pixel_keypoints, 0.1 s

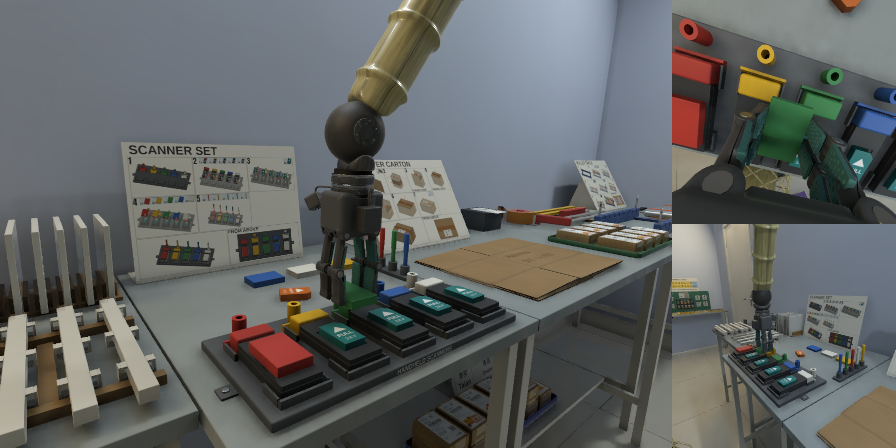R 20 96 607, -3 98 19, 80 -9 60, 49. Base. Camera 297, 2 -98 -19

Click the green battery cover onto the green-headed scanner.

R546479495527600500555589492
